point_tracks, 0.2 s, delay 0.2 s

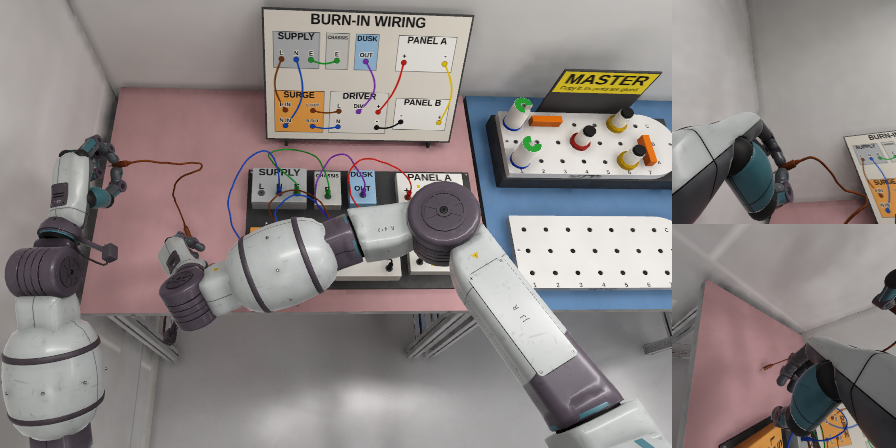R -287 78 1108, 26 3 96, -74 -64 22, 33, tips 21 31 153, 34 84 155, 9 85 154. L -412 -113 959, 24 -36 90, 26 92 30, 0, tips 24 -45 133, 27 -70 135, 9 -56 78. Base. Camera 1201, 7 -41 -91
0: (171.2, 260.9, 0.992)
1: (211.1, 266.7, 1.102)
2: (194.5, 250.7, 1.114)
3: (0.021, 0.031, 0.153)
4: (0.034, 0.084, 0.155)
5: (0.009, 0.085, 0.154)
10: (70.6, 181.1, 0.851)
11: (117.8, 168.1, 0.962)
12: (113.8, 158.0, 0.956)
13: (0.024, -0.045, 0.133)
14: (0.027, -0.070, 0.135)
15: (0.009, -0.056, 0.078)
base: (0.000, 0.000, 0.000)

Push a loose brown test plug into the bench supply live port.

0: (171.3, 260.9, 0.992)
1: (211.2, 266.6, 1.102)
2: (194.6, 250.7, 1.114)
4: (0.034, 0.085, 0.155)
10: (64.2, 183.2, 0.835)
11: (113.0, 169.8, 0.946)
12: (108.8, 159.5, 0.940)
13: (0.026, -0.055, 0.129)
14: (0.029, -0.059, 0.128)
15: (0.009, -0.055, 0.079)
